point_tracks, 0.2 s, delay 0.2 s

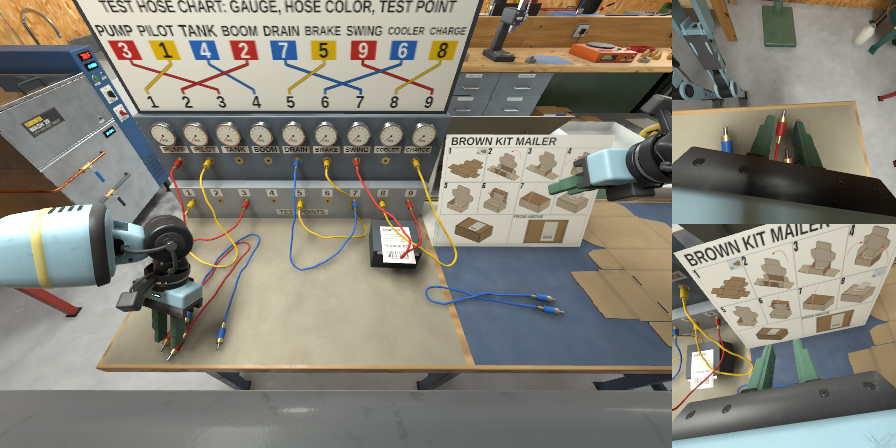R 439 -68 459, 0 14 99, 100 0 0, 27. L -331 223 475, -16 96 24, -96 -21 19, 27. Base. Head 0 47. Camera 551, 0 -68 -73
0: (645.5, 163.0, 0.340)
1: (552.7, 187.3, 0.459)
2: (577.0, 187.3, 0.459)
10: (167.4, 281.4, 0.446)
11: (158.1, 332.5, 0.480)
12: (177.7, 339.4, 0.471)
base: (0.000, 0.000, 0.000)
head: (0.001, 0.819)

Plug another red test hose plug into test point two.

0: (645.3, 163.0, 0.340)
1: (552.6, 187.4, 0.459)
2: (576.9, 187.3, 0.459)
10: (170.7, 285.3, 0.455)
11: (162.0, 335.9, 0.487)
12: (179.7, 342.1, 0.479)
head: (0.000, 0.818)
